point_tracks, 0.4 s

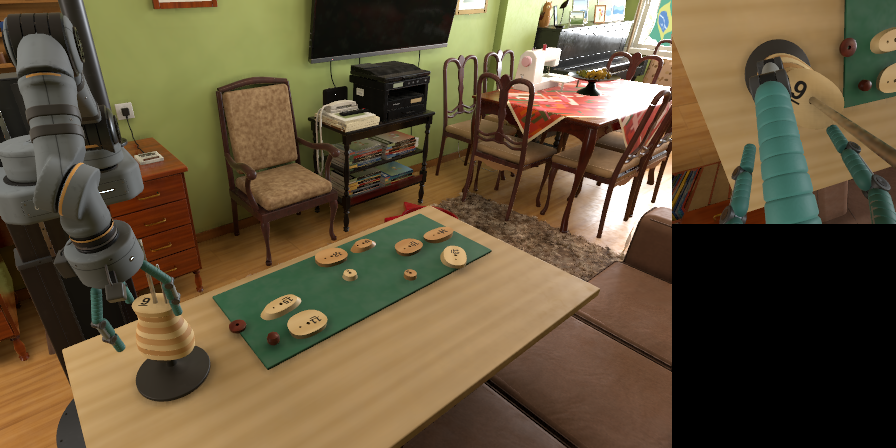R -356 174 800, 6 76 65, 30 -63 71, 111. Base. Camera 1526, -1 -87 -49
0: (116.4, 272.9, 0.722)
1: (118.3, 347.1, 0.753)
2: (162.6, 291.0, 0.847)
base: (0.000, 0.000, 0.000)

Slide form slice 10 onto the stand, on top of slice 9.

0: (94.5, 273.4, 0.677)
1: (97.5, 352.2, 0.708)
2: (146.7, 292.4, 0.801)
